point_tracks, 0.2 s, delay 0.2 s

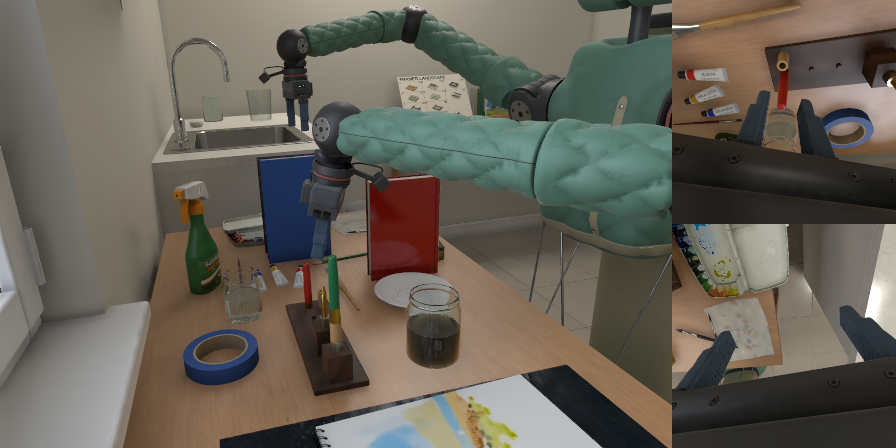R -108 -284 1376, 4 95 32, -38 -28 88, 110. L -28 41 847, -17 92 35, -13 33 -94, 30. Base. Camera 439, -4 -95 -32
0: (294.1, 79.5, 1.338)
1: (304.4, 125.8, 1.319)
2: (290.4, 121.1, 1.434)
10: (329.8, 180.9, 0.805)
11: (316.4, 251.7, 0.823)
12: (321.0, 241.1, 0.870)
base: (0.000, 0.000, 0.000)

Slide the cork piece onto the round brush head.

0: (294.1, 79.5, 1.337)
1: (304.3, 125.9, 1.319)
2: (290.3, 121.1, 1.434)
10: (332.0, 206.5, 0.832)
11: (322.4, 275.6, 0.845)
12: (320.1, 264.7, 0.890)
